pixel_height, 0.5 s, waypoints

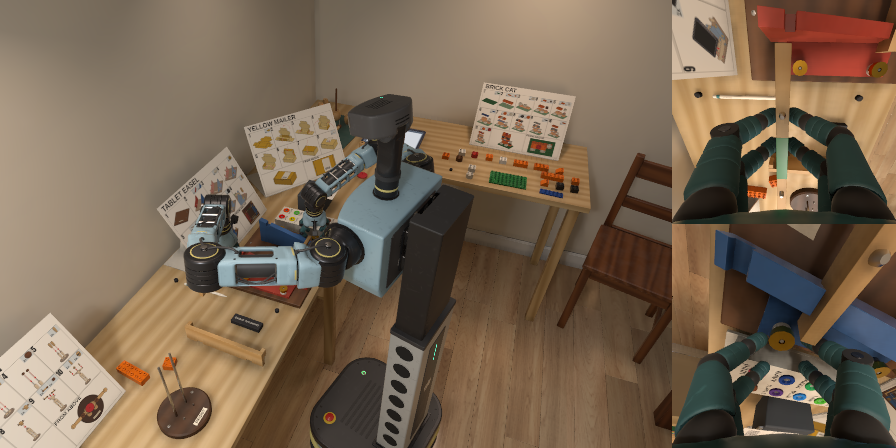R -63 1161 1358, -1 97 26, -100 0 -6, 33, tips 18 -24 131, 19 25 131, -19 24 131, -19 -24 131. L -330 1050 1086, -3 100 2, 94 4 -34, 5, tips 19 9 130, 19 -12 131, -19 -12 130, -19 9 130. Base. Camera 1212, 1 64 77, 100 -1 0

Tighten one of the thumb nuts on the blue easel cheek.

R314232051500502500489t501503500i500492500m500493500r500507500 L225261162500500500495t499474484i498541468m498539469r498461467 B500500500
